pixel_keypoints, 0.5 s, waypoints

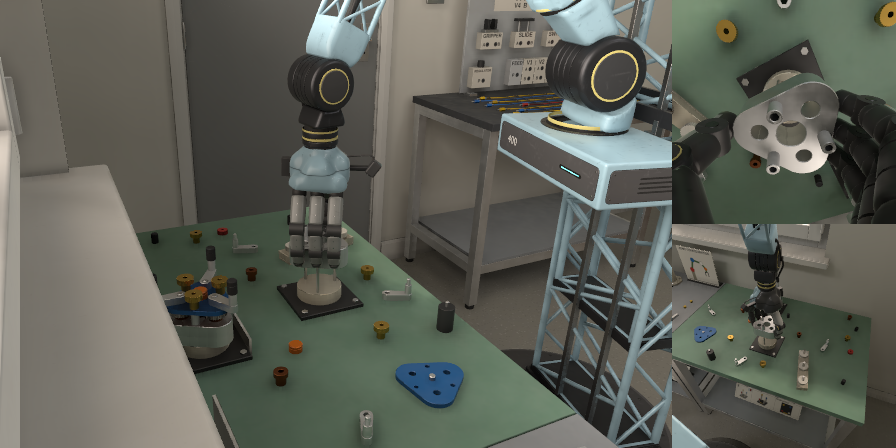R -29 30 1067, -2 92 40, -7 40 -92, 89, tips 0 -58 176, 30 54 178, 0 54 178, -30 54 178. Base. Camera 562, 2 -92 -40

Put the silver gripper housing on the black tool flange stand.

R483438505486516498480550511t500532496i500481499m500482499r500482499 B500500500
